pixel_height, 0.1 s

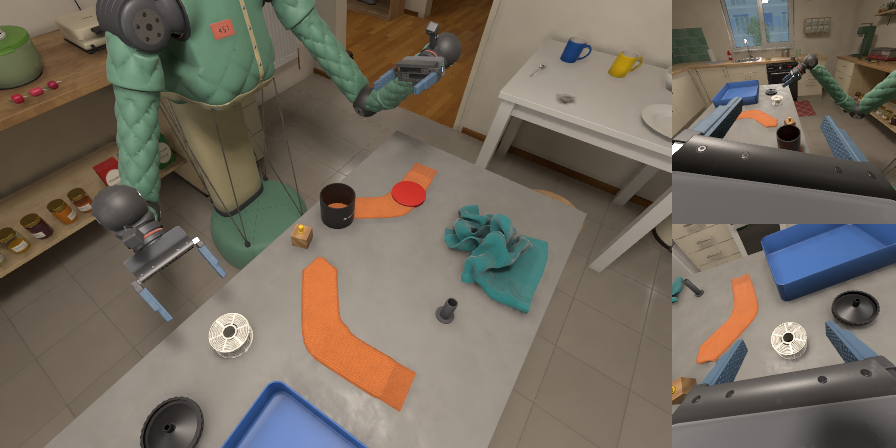R -273 581 296, 62 56 -55, -67 1 -75, 110. L 148 423 763, -67 7 -74, -69 28 66, 110. Camera 729, 0 78 62, 100 0 0

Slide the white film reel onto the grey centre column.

R208306099505500507500 L396086307500500500500
